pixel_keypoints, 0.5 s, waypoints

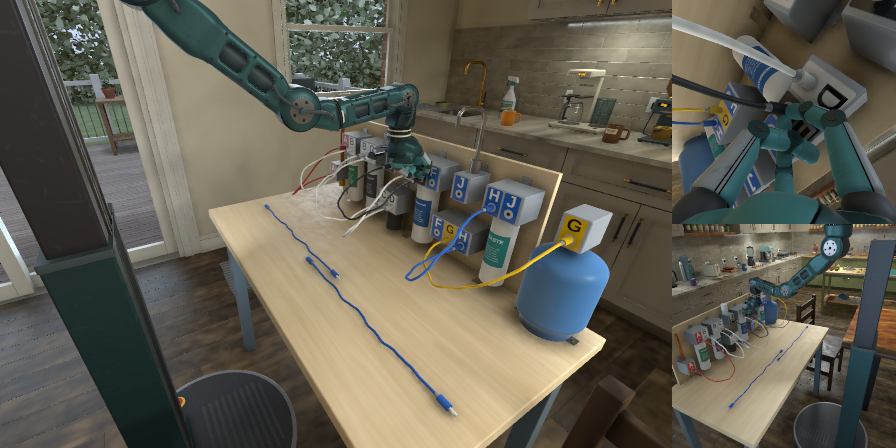R 239 -139 957, 53 49 69, 61 -79 9, 14, tips 0 29 107, 10 6 151, -4 3 146. Base. Camera 579, 0 -89 -46

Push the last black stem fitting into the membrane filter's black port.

R562391501573440500582423501t500500500i485491491m516491488 B500500500
